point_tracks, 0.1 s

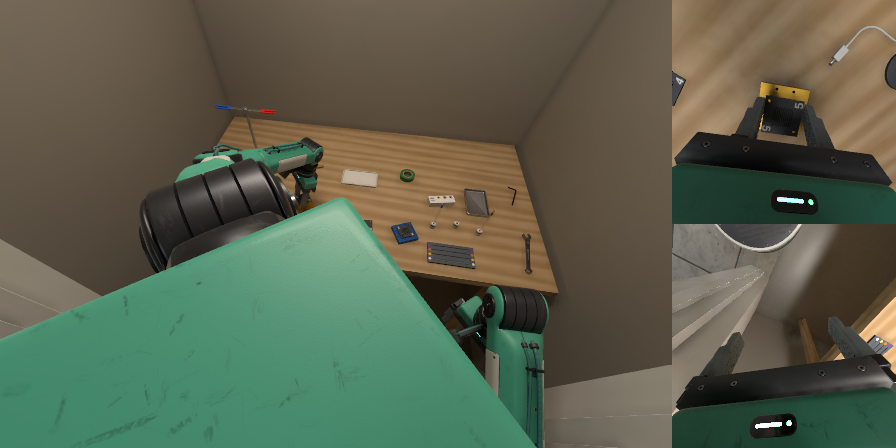R 290 260 633, 0 59 81, -48 -71 51, 110. L -135 -101 1080, -23 66 71, -45 -72 53, 49. Camera 1682, 0 -58 -81
0: (489.1, 323.7, 0.535)
1: (487.6, 368.2, 0.599)
2: (445.5, 314.3, 0.666)
10: (304.4, 171.4, 0.994)
11: (296.1, 190.4, 1.098)
12: (303.0, 202.6, 1.062)

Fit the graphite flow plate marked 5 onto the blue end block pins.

0: (488.9, 323.8, 0.535)
1: (487.4, 368.2, 0.599)
2: (445.3, 314.2, 0.666)
10: (305.1, 171.1, 0.991)
11: (297.2, 191.1, 1.092)
12: (303.0, 201.4, 1.062)
